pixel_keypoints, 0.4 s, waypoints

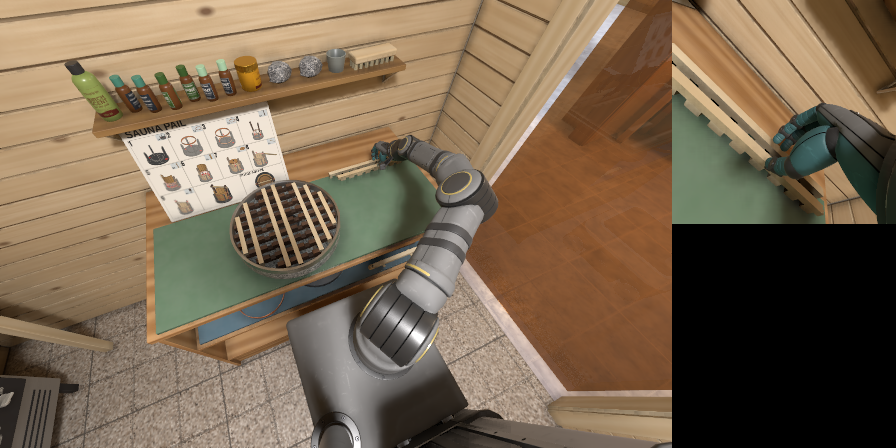R 154 -234 952, -8 38 92, -38 -87 33, 19, tips 12 24 105, 19 55 105, 5 55 106. Base. Head -22 56. Camera 722, 0 -55 -83

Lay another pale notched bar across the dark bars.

R548379510541415513537402510t499501499i500500500m500500500 B500500500
